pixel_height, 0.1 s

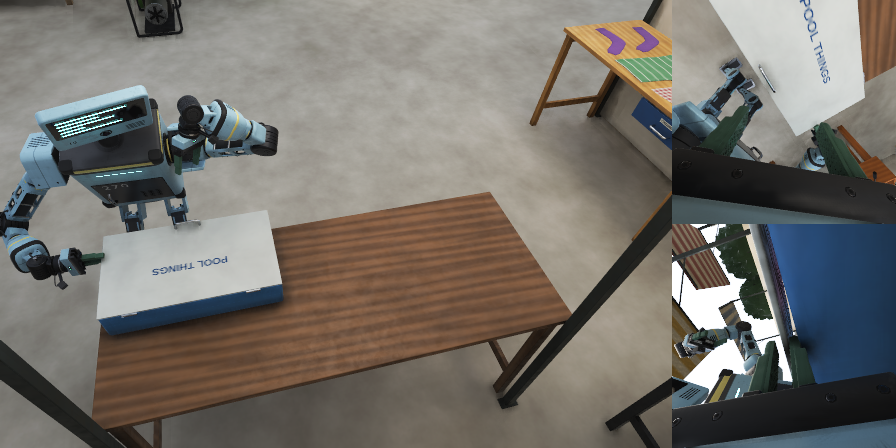R -828 1352 997, 97 1 23, -2 100 5, 15. L -481 1037 1159, -22 96 -19, -41 -27 -87, 80. Base. Camera 1488, 2 75 66, 100 -3 0

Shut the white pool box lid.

R099257136500500500499 L186165452 B500500500
